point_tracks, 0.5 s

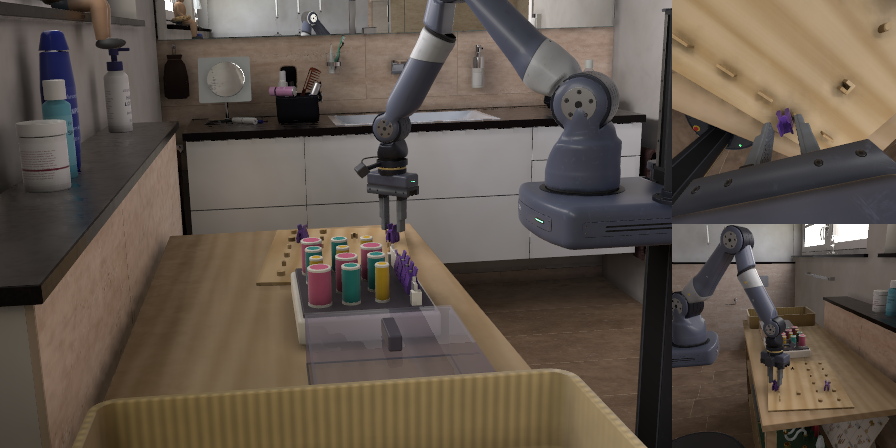R 129 3 1836, 3 97 23, -77 -12 62, 32. Base. Camera 1256, -3 -97 -23
0: (391.4, 172.0, 1.808)
1: (401.6, 225.8, 1.820)
2: (382.9, 222.9, 1.852)
base: (0.000, 0.000, 0.000)

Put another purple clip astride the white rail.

0: (391.4, 173.8, 1.809)
1: (398.2, 227.0, 1.827)
2: (386.3, 225.1, 1.847)
